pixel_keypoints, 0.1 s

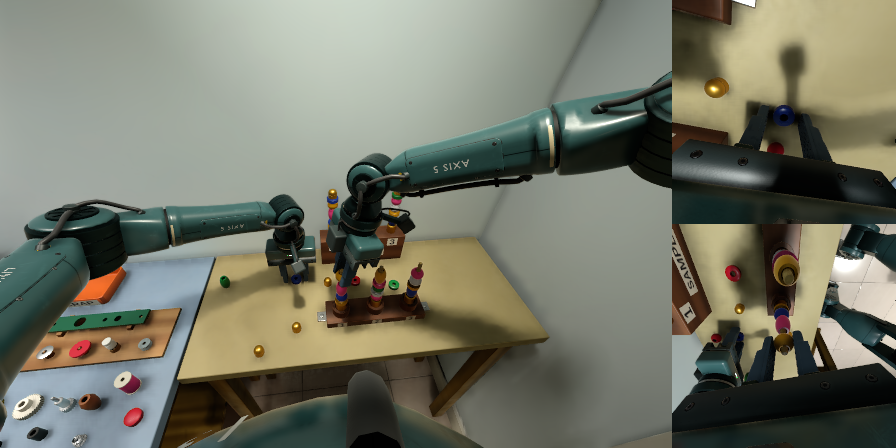R 13 97 495, -20 79 58, 36 61 -71, 24. L -104 135 658, 0 76 65, -99 7 -8, 40. Base. Camera 1328, 0 -76 -65

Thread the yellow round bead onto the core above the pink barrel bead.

R521508516502568510509589519 L454529502 B500500500
